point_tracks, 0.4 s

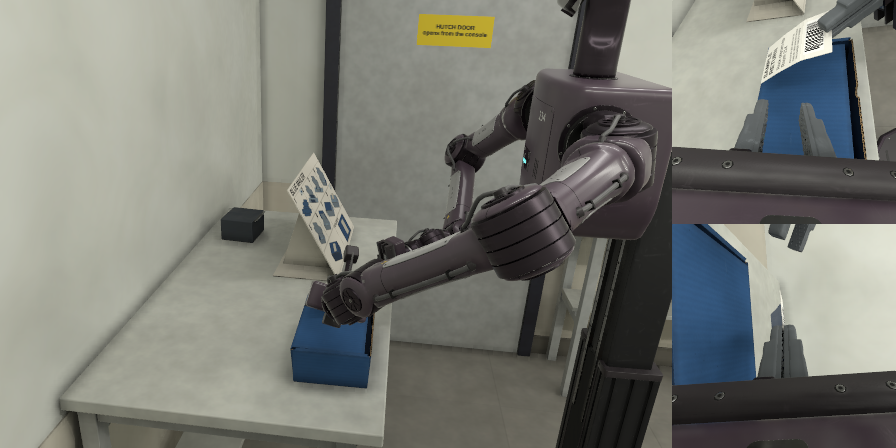R 48 121 1237, -88 33 -33, -22 -92 -33, 0. L -10 161 1121, -13 17 98, 95 31 8, 30. Base. Camera 742, 3 -93 -37
0: (402.2, 258.6, 1.276)
1: (357.6, 281.7, 1.240)
2: (355.6, 273.7, 1.233)
10: (338.6, 300.7, 1.004)
11: (342.0, 306.6, 1.123)
12: (318.4, 299.1, 1.119)
base: (0.000, 0.000, 0.000)

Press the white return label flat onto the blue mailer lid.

0: (402.4, 258.6, 1.276)
1: (357.7, 281.7, 1.240)
2: (355.8, 273.7, 1.233)
10: (331.9, 281.2, 1.019)
11: (332.1, 306.2, 1.125)
12: (308.1, 309.8, 1.110)
